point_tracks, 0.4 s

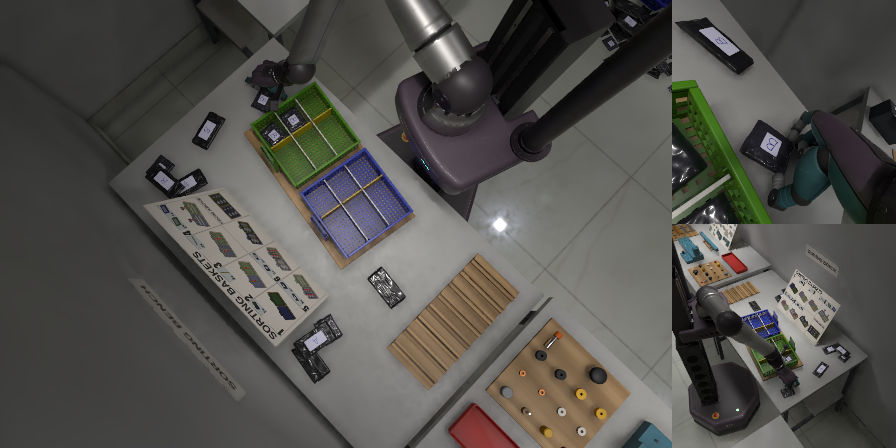R -198 -380 1294, 0 17 99, -91 -42 7, 32, tips 15 15 108, 16 77 108, 7 45 63, -10 43 56, -22 42 51. Base. Camera 1972, 0 -16 -99
0: (260.2, 72.2, 1.176)
1: (275.2, 96.3, 1.292)
2: (259.4, 89.3, 1.296)
3: (0.015, 0.015, 0.108)
4: (0.016, 0.077, 0.108)
5: (0.007, 0.045, 0.063)
6: (-0.010, 0.043, 0.056)
7: (-0.022, 0.042, 0.051)
base: (0.000, 0.000, 0.000)

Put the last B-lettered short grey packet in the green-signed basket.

0: (259.1, 68.9, 1.159)
1: (271.7, 92.5, 1.276)
2: (260.8, 87.7, 1.278)
3: (0.016, 0.022, 0.108)
4: (0.017, 0.072, 0.107)
5: (0.007, 0.045, 0.064)
7: (-0.022, 0.042, 0.052)
